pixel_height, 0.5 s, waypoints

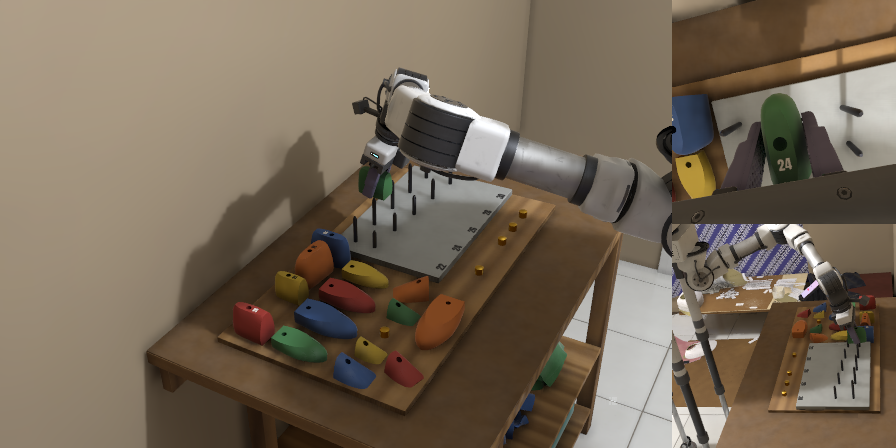R 41 813 1412, -27 95 16, 51 0 86, 33. Base. Camera 928, -2 54 84, 100 4 0

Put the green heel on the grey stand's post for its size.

R373192099500502500489 B500500500
